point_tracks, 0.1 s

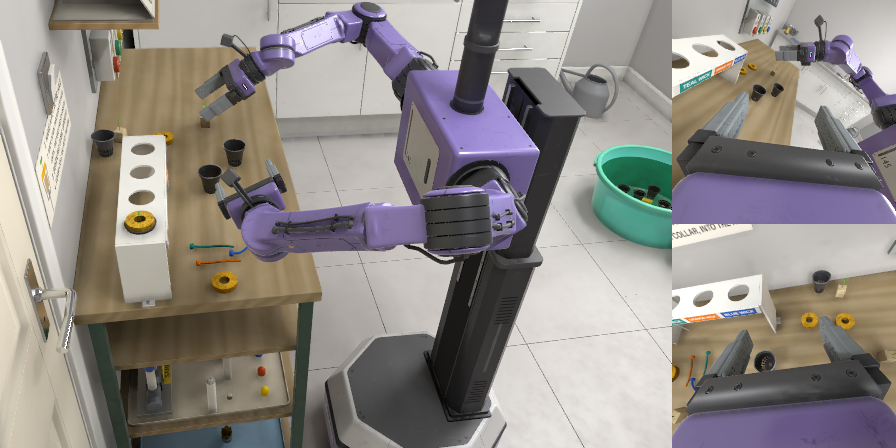R -307 -283 1522, -83 53 16, -26 -62 74, 94. L -173 -85 1250, -29 -49 82, 90 -43 6, 94. Base. Camera 961, 8 -77 -63
0: (245.2, 72.9, 1.503)
1: (206.4, 114.3, 1.480)
2: (200.9, 90.5, 1.564)
10: (256.8, 208.4, 1.151)
11: (271.7, 166.1, 1.253)
12: (217.8, 191.5, 1.246)
base: (0.000, 0.000, 0.000)

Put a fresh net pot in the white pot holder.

0: (246.6, 83.4, 1.505)
1: (208.4, 124.8, 1.485)
2: (202.8, 101.9, 1.564)
10: (256.5, 208.5, 1.151)
11: (271.4, 166.2, 1.253)
12: (217.5, 191.6, 1.247)
